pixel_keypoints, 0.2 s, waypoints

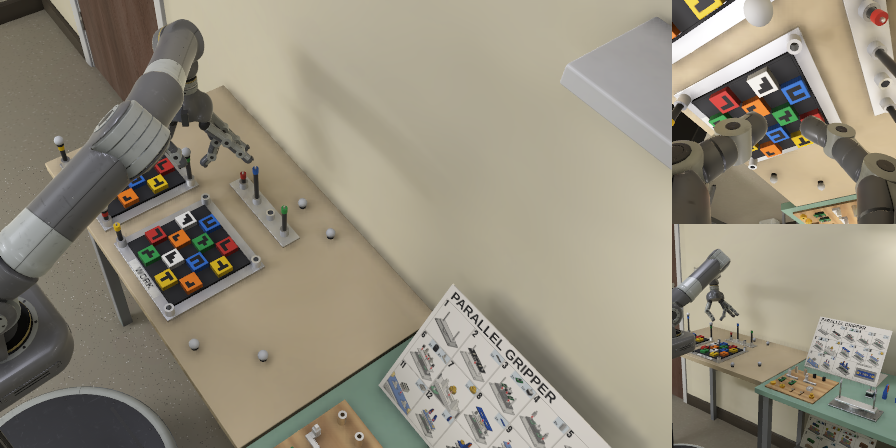R -325 -149 1725, -1 79 61, 99 -6 9, 28, tips 0 -27 176, 30 116 164, 0 24 178, -30 125 157. Base. Camera 1476, 5 -61 -79

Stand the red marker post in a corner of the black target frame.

R370326519369397518392388522t500499500i500505495m500500500r500500500
